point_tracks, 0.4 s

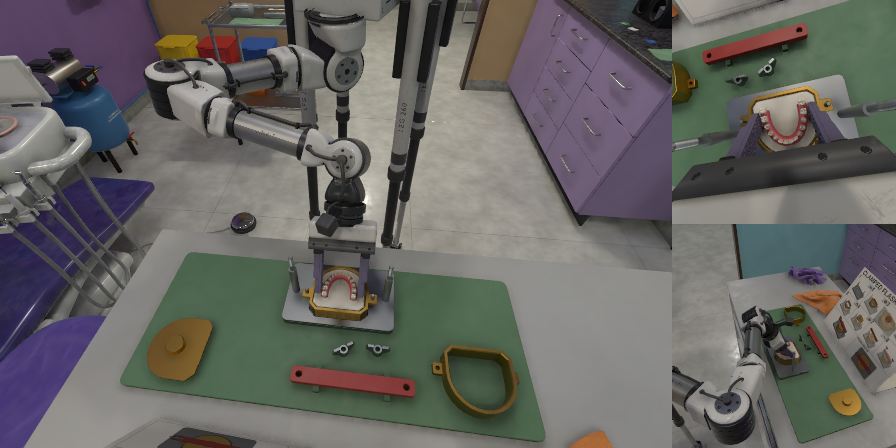R 7 112 579, -6 97 24, -99 -8 9, 64. Base. Camera 565, -1 -67 -74
0: (343.0, 220.3, 0.550)
1: (362.5, 288.3, 0.575)
2: (315.4, 283.6, 0.583)
base: (0.000, 0.000, 0.000)

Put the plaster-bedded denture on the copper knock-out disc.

0: (343.0, 220.3, 0.550)
1: (366.7, 288.7, 0.574)
2: (311.3, 283.3, 0.583)
